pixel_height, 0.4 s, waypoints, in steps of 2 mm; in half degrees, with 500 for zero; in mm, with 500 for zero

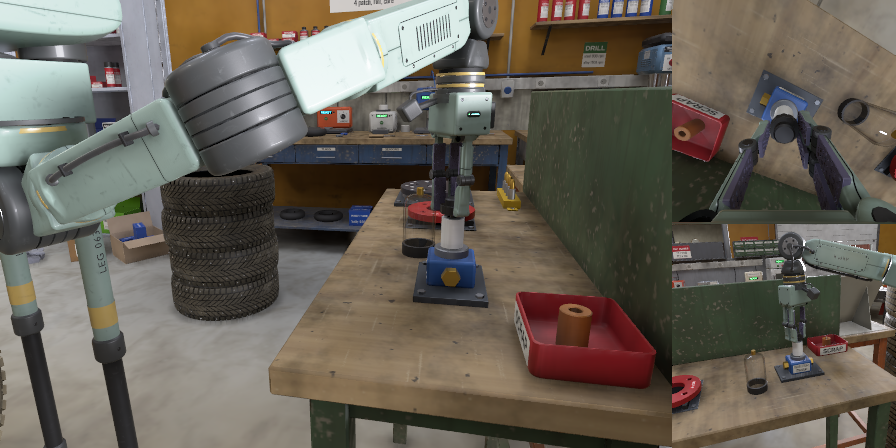R 165 145 643, 0 100 0, -22 0 98, 34. Camera 1157, -1 27 96, 100 2 0

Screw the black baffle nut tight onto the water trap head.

R453202504500528500494
